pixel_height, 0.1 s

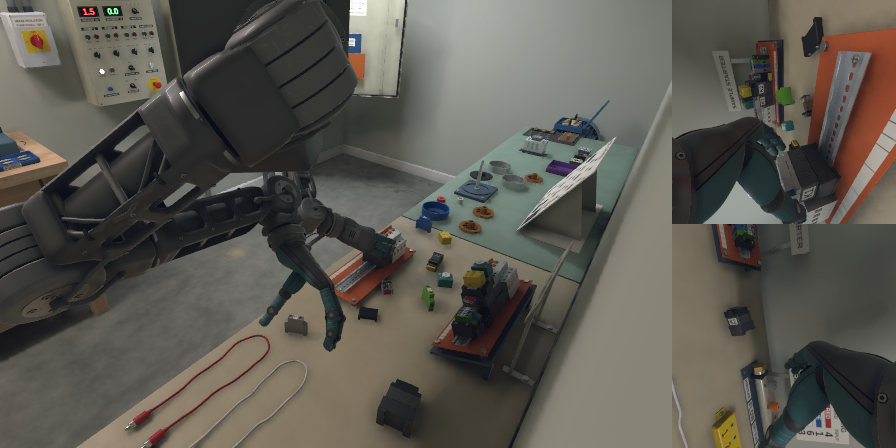R -53 473 452, -27 72 -64, 93 4 -35, 96, tips 15 -12 123, 21 106 124, 4 106 125, -13 107 122. L 118 602 896, 53 53 66, -77 -2 64, 80, tips 15 1 124, 21 -93 126, 4 -94 126, -12 -94 122. Base. Camera 687, 1 51 86, 100 -2 0

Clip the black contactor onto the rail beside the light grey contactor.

R297329213t500500500i500500500r500500500 L374236113494499505499t500499500i500500500m500500500r500501500 B500500500
